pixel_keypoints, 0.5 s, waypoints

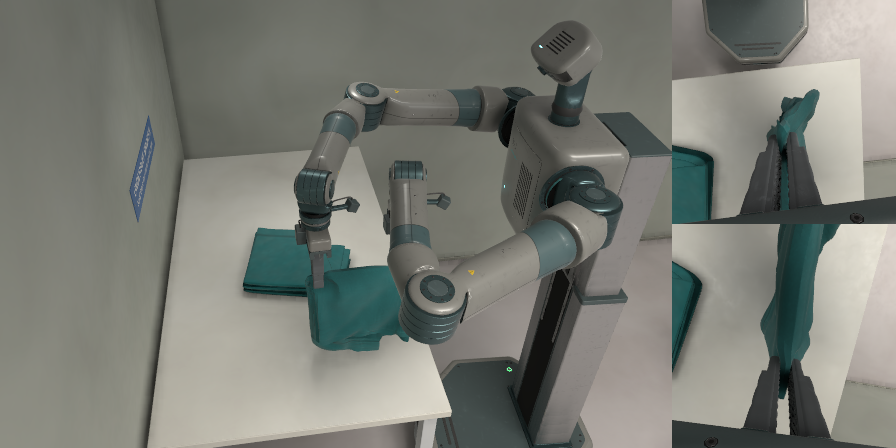R -43 130 1356, 1 80 60, 18 59 -79, 10. L 154 108 1382, 1 80 60, 17 59 -79, 8. Base. Camera 2007, -1 -80 -60

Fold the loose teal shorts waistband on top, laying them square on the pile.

R472495487474552486475562490 L561481487560546490558538486 B500500500
